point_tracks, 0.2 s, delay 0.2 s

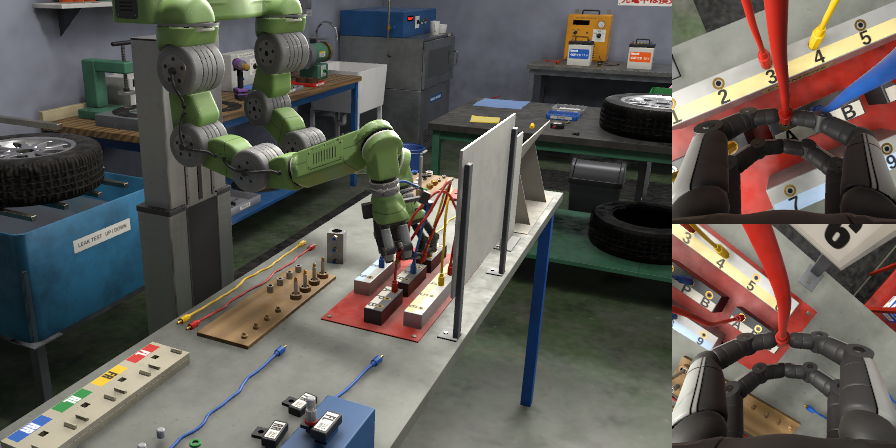R 124 73 1477, 16 92 36, 19 33 -92, 9, tips 19 -13 131, 18 12 131, -18 6 129, -18 -4 130. L 207 88 1736, 26 97 -1, -78 20 -60, 9, tips 18 14 130, 18 -12 131, -18 -5 129, -18 5 130. Base. Camera 720, 1 -94 -34
0: (386.5, 204.6, 1.433)
1: (392.2, 254.9, 1.490)
2: (395.8, 260.1, 1.463)
3: (0.019, -0.013, 0.131)
4: (0.018, 0.012, 0.131)
5: (-0.018, 0.006, 0.129)
6: (-0.018, -0.004, 0.130)
10: (406.1, 211.7, 1.737)
11: (414.5, 259.9, 1.727)
12: (422.8, 257.1, 1.745)
13: (0.018, 0.014, 0.130)
14: (0.018, -0.012, 0.131)
15: (-0.018, -0.005, 0.129)
16: (-0.018, 0.005, 0.130)
base: (0.000, 0.000, 0.000)

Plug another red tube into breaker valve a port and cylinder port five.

0: (386.3, 204.4, 1.433)
1: (392.4, 255.4, 1.486)
2: (395.0, 259.1, 1.468)
3: (0.019, 0.006, 0.117)
4: (0.017, -0.018, 0.105)
5: (-0.018, -0.020, 0.107)
6: (-0.018, 0.022, 0.107)
10: (405.3, 213.7, 1.741)
11: (415.0, 261.4, 1.734)
12: (420.7, 259.5, 1.746)
13: (0.019, 0.003, 0.124)
14: (0.018, 0.004, 0.122)
15: (-0.018, 0.008, 0.121)
16: (-0.018, -0.009, 0.122)
